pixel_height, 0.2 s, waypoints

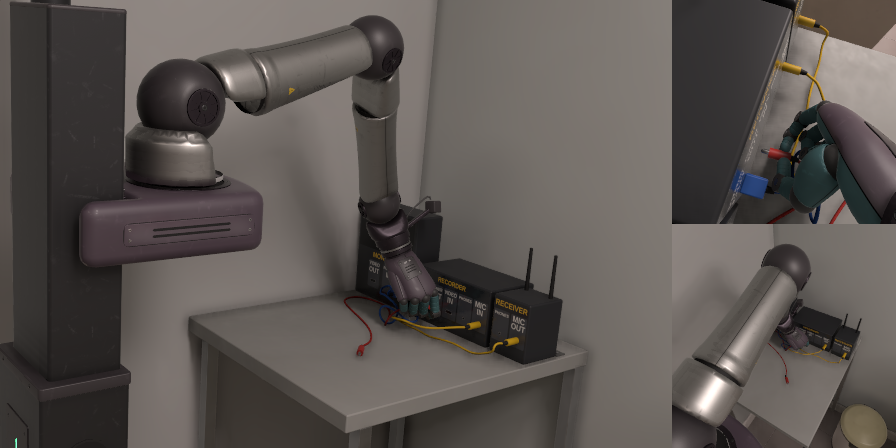R 201 525 1604, 14 86 49, 50 37 -78, 1, tips 16 35 106, 20 56 109, 6 45 62, -10 43 56, -22 42 50. Base. Camera 556, 2 22 98, 100 -7 0

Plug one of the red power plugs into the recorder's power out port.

R422311032499504500499t501506497i501492495m500500500r500500501l500500500 B500500500
